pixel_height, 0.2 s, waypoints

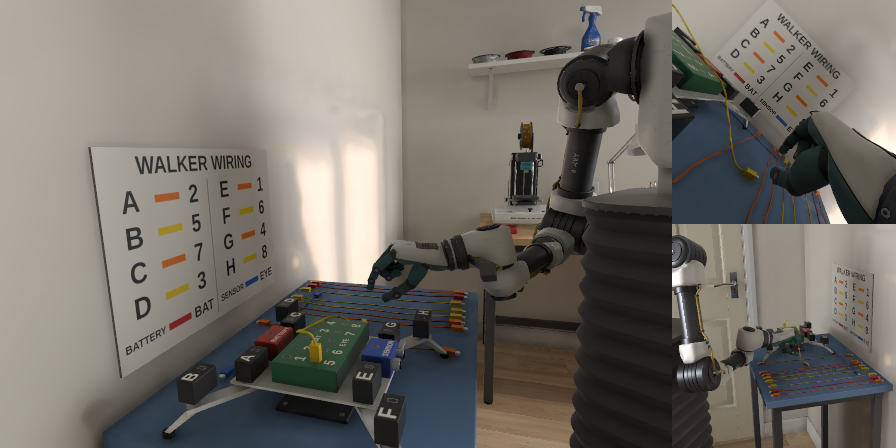R 75 250 725, -63 76 17, -77 -64 0, 10, tips 15 28 125, 15 65 126, 7 43 73, -10 40 66, -22 39 59. Base. Camera 324, -1 16 99, 100 4 0

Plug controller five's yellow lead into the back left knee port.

R378289074500500500501t500500500i500500500m500501502r500500500l500500500 B500500500
